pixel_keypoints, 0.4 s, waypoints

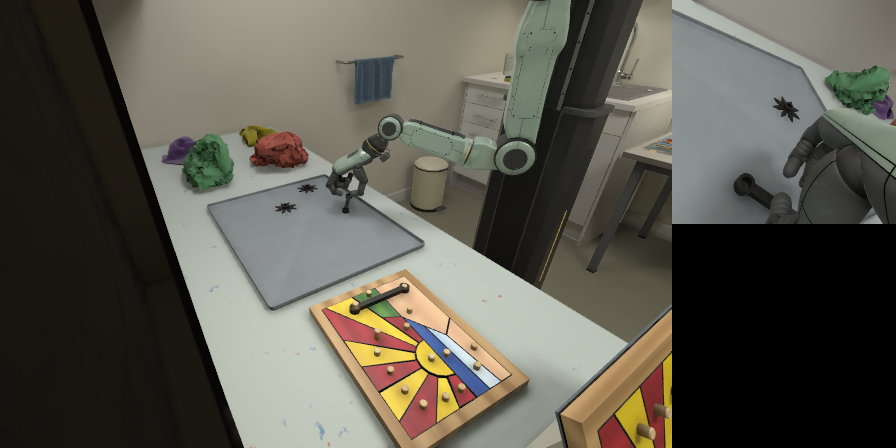R 34 -90 1138, -1 85 53, -99 -9 11, 10, tips 23 36 129, 24 77 130, 8 53 90, -13 48 79. Base. Camera 566, -2 -85 -53

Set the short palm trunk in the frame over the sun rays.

R510424519514474518505473518t500500500i500501500m500500500r500500499 B500500500
